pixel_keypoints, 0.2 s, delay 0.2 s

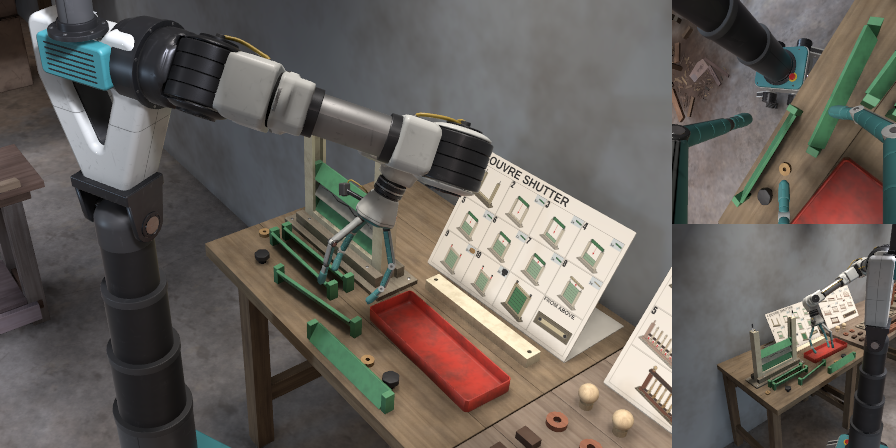R 10 116 1715, -44 85 28, 69 13 71, 114, tips 0 -52 199, 61 35 199, -59 34 199. Base. Camera 1206, 0 -83 -56

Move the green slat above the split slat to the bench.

R512431524466500525508512520t500500500i494497500m506497500 B500500500
